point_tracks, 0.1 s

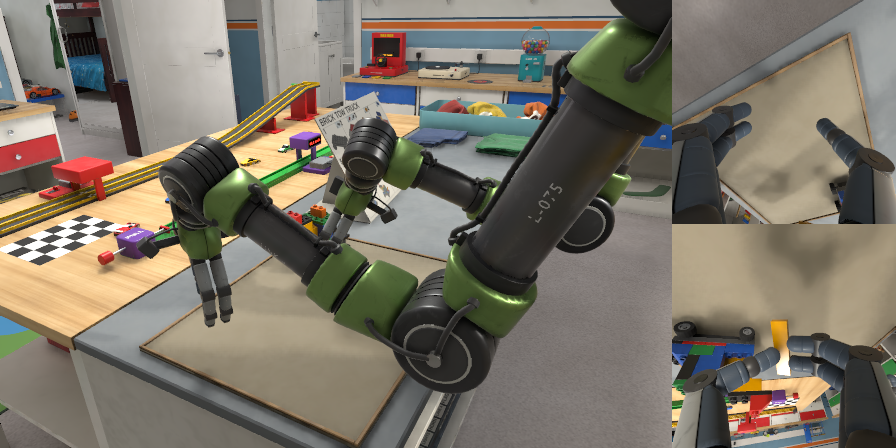R -9 44 934, -37 83 42, -30 32 -90, 7, tips 0 -12 129, 12 11 130, -12 11 131. L -194 117 755, 2 91 42, -47 -36 81, 72, tips 0 46 146, 12 -43 146, -12 -44 146. Base. Camera 533, -3 -91 -41
0: (354.8, 192.3, 0.884)
1: (332.3, 243.7, 0.946)
2: (328.0, 248.8, 0.922)
3: (0.000, -0.012, 0.129)
4: (0.012, 0.011, 0.130)
5: (-0.012, 0.011, 0.131)
10: (197.6, 228.8, 0.705)
11: (201.2, 285.3, 0.792)
12: (216.6, 314.6, 0.718)
13: (0.000, 0.046, 0.146)
14: (0.012, -0.043, 0.146)
15: (-0.012, -0.044, 0.146)
base: (0.000, 0.000, 0.000)

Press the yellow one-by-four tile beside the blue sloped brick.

0: (364.8, 187.3, 0.911)
1: (335.1, 235.8, 0.967)
2: (326.7, 235.3, 0.948)
3: (0.000, -0.012, 0.128)
5: (-0.012, 0.010, 0.130)
10: (197.6, 228.8, 0.705)
11: (201.2, 285.3, 0.792)
12: (216.7, 314.6, 0.718)
14: (0.012, -0.044, 0.146)
